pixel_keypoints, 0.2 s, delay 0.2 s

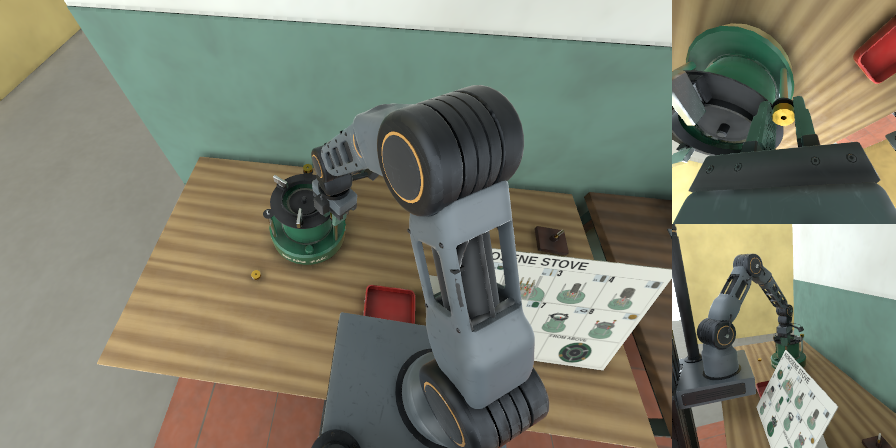R -3 -25 758, 1 53 85, 66 64 -40, 25. Base. Head 9 58. Camera 820, 0 -52 -85

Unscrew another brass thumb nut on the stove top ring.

R497436502494483489502482514 B500500500
